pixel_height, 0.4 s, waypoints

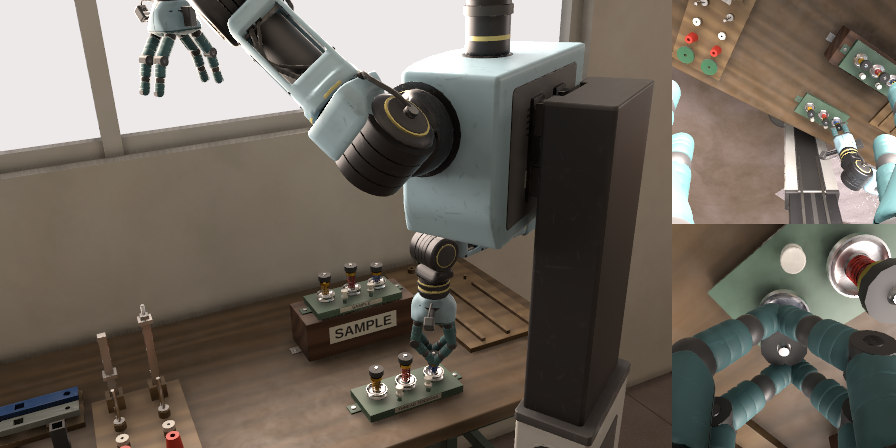R 152 706 1054, 0 100 0, -97 0 23, 0, tips 19 -6 131, 19 1 129, -19 7 132, -19 0 129. L -274 171 1113, 0 100 0, 60 0 80, 112, tips 19 66 131, 19 -66 131, -19 -66 131, -19 66 131. Base. Camera 777, -2 37 93, 100 5 0

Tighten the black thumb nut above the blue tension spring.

R433352071499554500500t499513494i500486492m500480489r500513493 L182080606500500500500 B500500500
